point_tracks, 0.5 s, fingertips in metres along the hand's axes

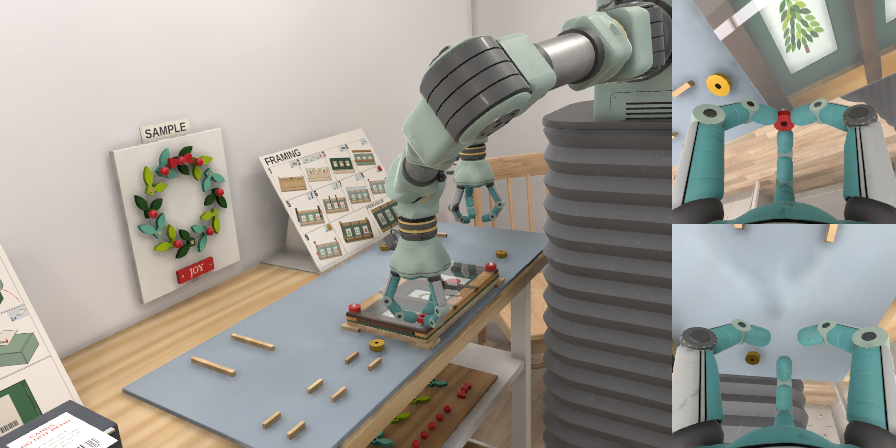R 324 -7 1398, 9 96 28, 86 -22 45, 32, tips 0 -24 132, 21 12 132, -20 12 132. L 142 160 978, 9 95 28, 58 -28 76, 17, tips 0 16 132, 14 -8 132, -15 -7 132. Base. Camera 492, -9 -95 -28
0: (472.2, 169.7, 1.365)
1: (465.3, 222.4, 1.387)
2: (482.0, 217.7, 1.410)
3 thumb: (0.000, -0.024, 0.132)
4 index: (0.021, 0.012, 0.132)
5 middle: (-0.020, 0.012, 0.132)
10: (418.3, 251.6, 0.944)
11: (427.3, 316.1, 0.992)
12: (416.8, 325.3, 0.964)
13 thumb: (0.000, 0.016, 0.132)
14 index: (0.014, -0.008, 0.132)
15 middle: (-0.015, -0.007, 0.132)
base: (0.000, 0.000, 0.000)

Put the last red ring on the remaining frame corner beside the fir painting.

0: (472.2, 169.6, 1.365)
1: (465.3, 222.4, 1.387)
2: (482.0, 217.6, 1.410)
5 middle: (-0.021, 0.012, 0.132)
10: (418.7, 257.0, 0.946)
11: (425.7, 322.9, 0.988)
12: (419.4, 328.4, 0.972)
13 thumb: (0.000, 0.015, 0.131)
14 index: (0.013, -0.007, 0.131)
15 middle: (-0.014, -0.006, 0.131)
